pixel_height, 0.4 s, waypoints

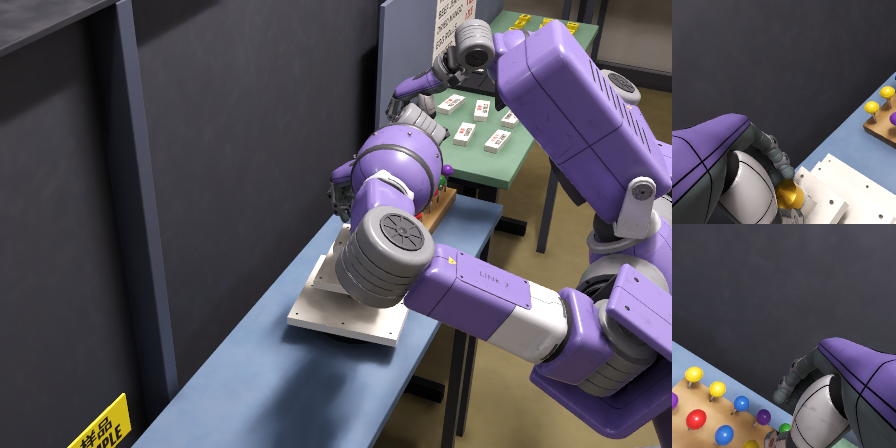R 158 762 1474, 0 100 0, -90 0 44, 28, tips 15 25 124, 24 68 125, 6 68 125, -10 40 66. L 50 762 1165, 0 100 0, 79 0 -61, 30, tips 15 -24 124, 23 -69 125, 6 -69 125, -10 -41 62. Camera 980, 1 55 83, 100 -2 0

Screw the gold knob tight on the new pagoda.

R409131217500500500501t500500500i500500500m500500500r500500500 L358216217499404499494t500496500i500504500m500504500r500501504
